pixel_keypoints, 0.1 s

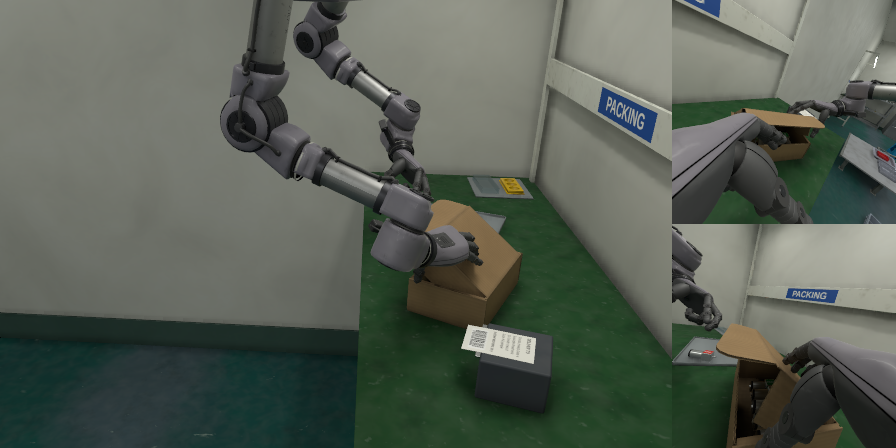R 206 75 1156, 14 53 83, 82 -54 20, 96, tips 15 -9 124, 26 106 124, 5 104 125, -16 102 122, -39 99 105. L 138 -64 1361, -50 78 -39, -80 -25 54, 96, tips 15 8 124, 26 -102 125, 5 -103 126, -11 -40 66, -27 -38 59. Base. Camera 1434, 2 -92 -39

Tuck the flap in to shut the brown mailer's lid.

R602508500581578500623533500t500500500i499492503m500499500r500500500l500500500 L572406469526455470572474466t500500500i500500500m500500500r500500500l500500500 B500500500
